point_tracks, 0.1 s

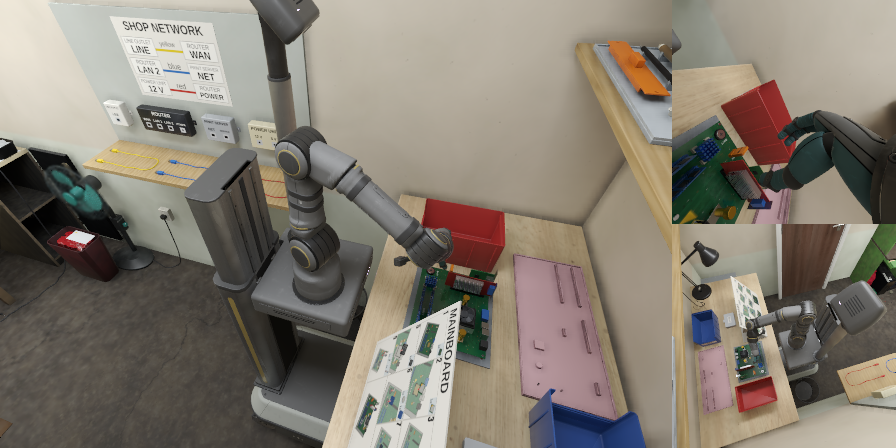R 273 77 855, 43 60 68, 27 -80 54, 50, tips 12 8 105, 20 70 106, 5 70 106. Base. Camera 839, -3 -72 -69
0: (433.2, 224.9, 0.774)
1: (443.0, 265.8, 0.837)
2: (445.7, 242.2, 0.874)
3: (0.012, 0.008, 0.105)
4: (0.020, 0.070, 0.106)
5: (0.005, 0.070, 0.106)
base: (0.000, 0.000, 0.000)

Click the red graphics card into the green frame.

0: (427.7, 223.8, 0.773)
1: (441.1, 264.3, 0.833)
2: (443.6, 240.3, 0.870)
3: (0.013, 0.008, 0.105)
5: (0.005, 0.071, 0.106)
